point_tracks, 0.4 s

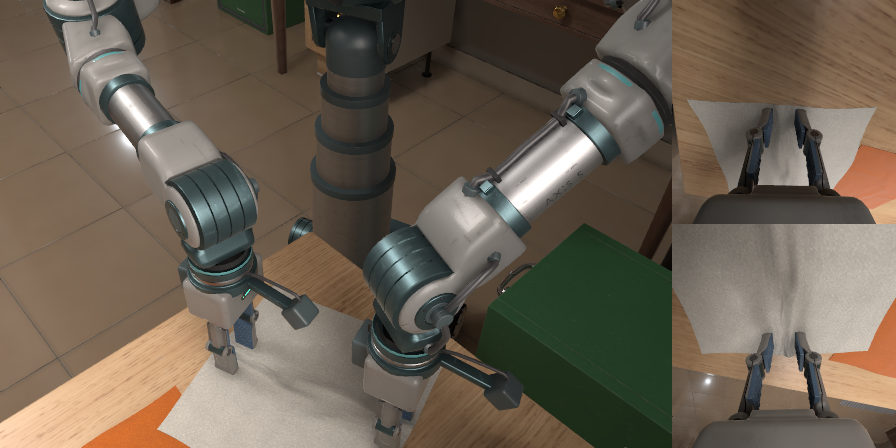R -115 142 713, -1 73 68, -45 60 -66, 28. L 62 205 646, -1 73 68, -46 60 -65, 28. Base. Camera 1364, 0 -73 -68
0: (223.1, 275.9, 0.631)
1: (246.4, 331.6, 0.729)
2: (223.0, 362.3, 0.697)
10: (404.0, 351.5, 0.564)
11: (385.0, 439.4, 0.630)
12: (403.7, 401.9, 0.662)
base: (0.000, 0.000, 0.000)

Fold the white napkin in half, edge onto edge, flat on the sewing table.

0: (222.9, 278.2, 0.634)
1: (244.4, 335.5, 0.729)
2: (224.7, 361.5, 0.702)
10: (403.9, 352.9, 0.567)
11: (386.7, 436.9, 0.635)
12: (402.3, 405.9, 0.661)
